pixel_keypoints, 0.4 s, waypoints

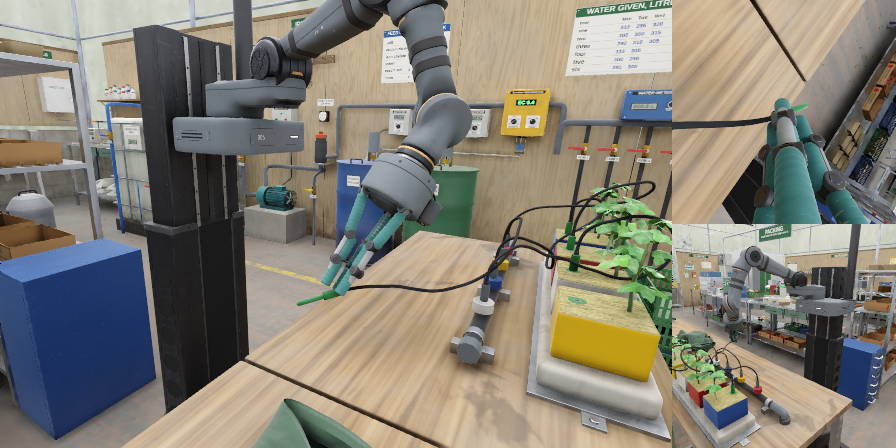R 3 86 536, -54 84 -9, -29 -28 -92, 15. Base. Camera 320, 2 -97 -25

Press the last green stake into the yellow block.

R571385493557503458551497486
